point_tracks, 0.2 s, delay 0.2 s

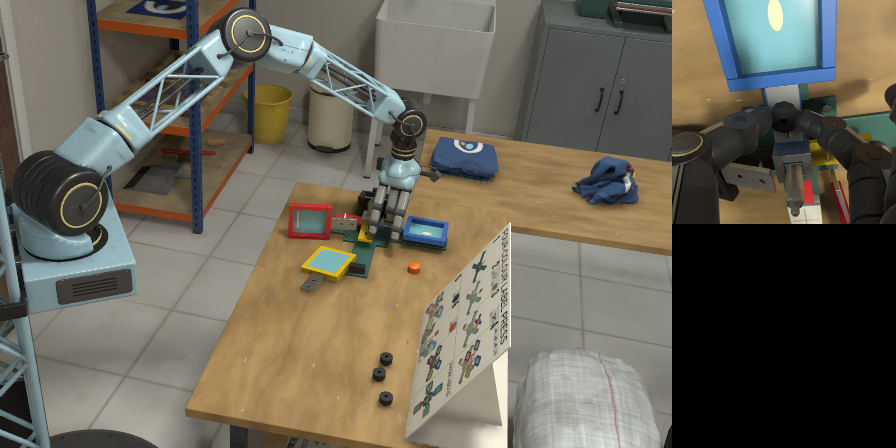R 158 -25 2078, -5 84 54, -39 48 -78, 20, tips 0 -23 175, 30 96 176, 0 20 177, -30 95 176. Base. Camera 1117, 7 -85 -52
0: (399.7, 173.6, 2.013)
1: (397.9, 209.9, 2.094)
2: (392.9, 217.1, 2.063)
3: (0.000, -0.023, 0.175)
4: (0.030, 0.096, 0.176)
5: (0.000, 0.020, 0.177)
6: (-0.030, 0.095, 0.176)
base: (0.000, 0.000, 0.000)

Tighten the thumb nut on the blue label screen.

0: (399.6, 173.0, 2.011)
1: (397.8, 209.3, 2.093)
2: (392.7, 216.7, 2.061)
3: (0.000, -0.024, 0.175)
4: (0.030, 0.095, 0.176)
5: (0.000, 0.021, 0.177)
